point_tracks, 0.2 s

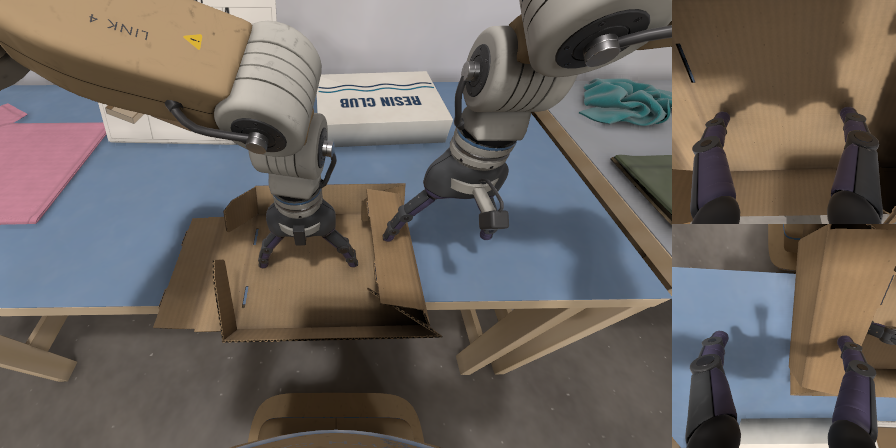R 152 14 435, -1 61 79, -100 1 -2, 126, tips 0 -75 146, 0 73 147. L -47 62 484, 0 61 79, 100 -1 1, 126, tips 0 75 146, 0 -74 147. Base. Head 0 52. Camera 1235, 0 -61 -79
0: (466.2, 171.5, 0.340)
1: (485.5, 231.3, 0.437)
2: (388.3, 232.8, 0.434)
3: (0.000, -0.075, 0.146)
4: (0.000, 0.073, 0.147)
10: (300.0, 214.4, 0.388)
11: (350.7, 259.5, 0.484)
12: (262.5, 260.6, 0.483)
13: (0.000, 0.075, 0.146)
14: (0.000, -0.074, 0.147)
base: (0.000, 0.000, 0.000)
head: (0.001, 0.906)

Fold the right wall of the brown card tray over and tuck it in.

0: (473.7, 166.4, 0.333)
1: (492.1, 228.0, 0.428)
2: (395.1, 230.3, 0.427)
4: (0.000, 0.065, 0.150)
10: (300.3, 218.7, 0.394)
11: (347.7, 262.6, 0.490)
12: (265.8, 263.6, 0.489)
13: (0.000, 0.069, 0.148)
14: (0.000, -0.062, 0.152)
